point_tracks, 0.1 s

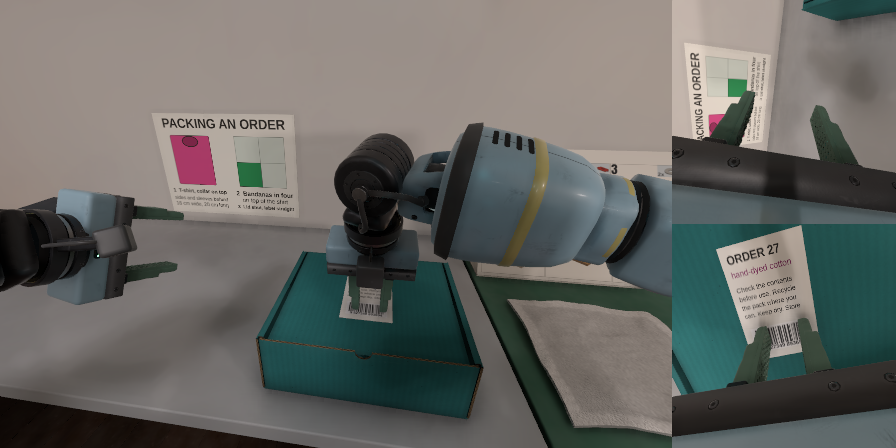R 50 113 445, 4 80 60, 99 6 -14, 30. L -230 24 412, 31 1 95, -14 99 3, 60. Base. Head 0 24. Camera 390, 0 -91 -41
0: (371.5, 237.2, 0.373)
1: (351.8, 298.0, 0.449)
2: (385.8, 301.3, 0.442)
10: (66.0, 245.2, 0.298)
11: (163.6, 269.0, 0.414)
12: (171.0, 211.4, 0.411)
base: (0.000, 0.000, 0.000)
head: (0.000, 0.419)

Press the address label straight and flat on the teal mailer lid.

0: (371.2, 239.3, 0.374)
1: (351.8, 299.6, 0.450)
2: (385.6, 302.9, 0.443)
10: (66.1, 245.1, 0.298)
11: (163.6, 269.0, 0.414)
12: (171.0, 211.3, 0.411)
